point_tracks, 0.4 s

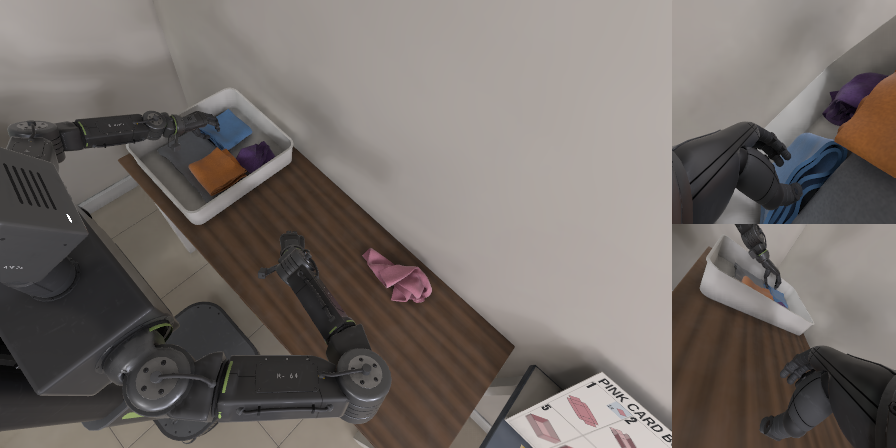R -140 81 976, -14 39 91, -13 -92 38, 52, tips 13 7 105, 18 72 106, 3 72 105, -10 73 102, -23 74 91. L -435 -322 1208, 26 18 95, -77 63 10, 30, tips 12 -18 104, 18 -60 105, 4 -60 105, -11 -61 102, -23 -62 92. Base. Camera 1828, 13 -45 -89
0: (286.0, 236.6, 0.867)
1: (286.7, 263.7, 0.963)
2: (284.9, 239.7, 0.990)
3: (0.013, 0.007, 0.105)
4: (0.018, 0.072, 0.106)
5: (0.003, 0.072, 0.105)
6: (-0.010, 0.073, 0.102)
7: (-0.023, 0.074, 0.091)
10: (188.6, 115.4, 1.094)
11: (206.1, 136.2, 1.211)
12: (216.5, 127.0, 1.206)
13: (0.012, -0.018, 0.104)
14: (0.018, -0.060, 0.105)
15: (0.004, -0.060, 0.105)
16: (-0.011, -0.061, 0.102)
17: (-0.023, -0.062, 0.092)
base: (0.000, 0.000, 0.000)

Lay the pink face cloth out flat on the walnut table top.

0: (286.0, 236.7, 0.867)
1: (286.7, 263.7, 0.963)
2: (284.9, 239.8, 0.990)
6: (-0.010, 0.072, 0.102)
10: (184.6, 107.2, 1.059)
11: (200.3, 131.3, 1.174)
12: (212.8, 121.4, 1.173)
13: (0.012, -0.016, 0.104)
14: (0.018, -0.062, 0.105)
15: (0.004, -0.063, 0.105)
16: (-0.011, -0.063, 0.102)
17: (-0.023, -0.065, 0.092)
